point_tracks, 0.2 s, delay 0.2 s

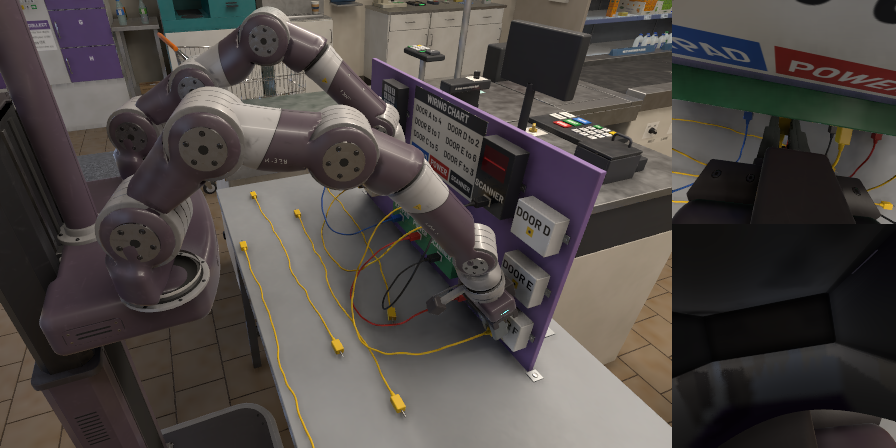R 296 191 808, 37 68 63, 36 52 -78, 16. L 175 -51 1019, 37 68 63, 36 52 -78, 16. Base. Camera 1537, 0 -84 -55
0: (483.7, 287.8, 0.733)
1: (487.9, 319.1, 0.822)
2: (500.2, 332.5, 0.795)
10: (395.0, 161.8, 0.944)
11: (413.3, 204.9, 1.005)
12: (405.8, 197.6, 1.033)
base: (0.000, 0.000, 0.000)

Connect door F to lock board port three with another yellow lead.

0: (482.5, 289.1, 0.733)
1: (490.9, 322.5, 0.816)
2: (498.0, 330.1, 0.800)
10: (394.2, 162.8, 0.945)
11: (412.1, 203.5, 1.012)
12: (408.0, 199.5, 1.028)
base: (0.001, 0.000, 0.001)
